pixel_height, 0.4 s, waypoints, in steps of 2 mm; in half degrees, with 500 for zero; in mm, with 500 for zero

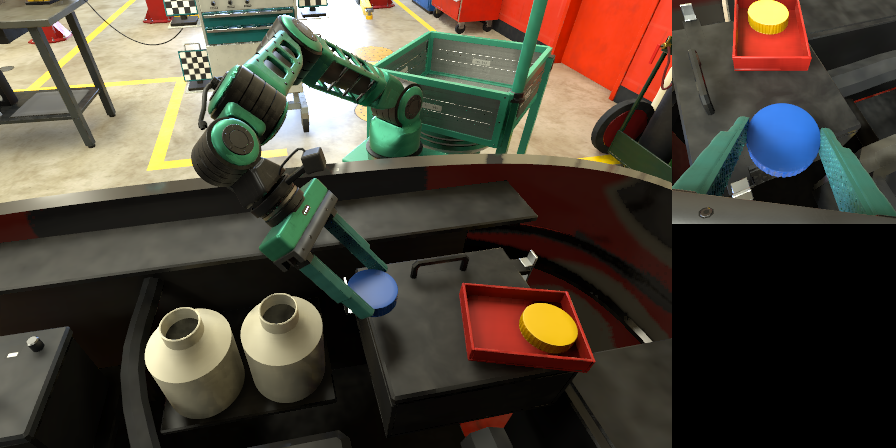R 41 449 372, 68 70 -23, -32 0 -95, 73. Camera 1469, -1 66 75, 100 2 0

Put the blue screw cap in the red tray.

R464297507500483500486
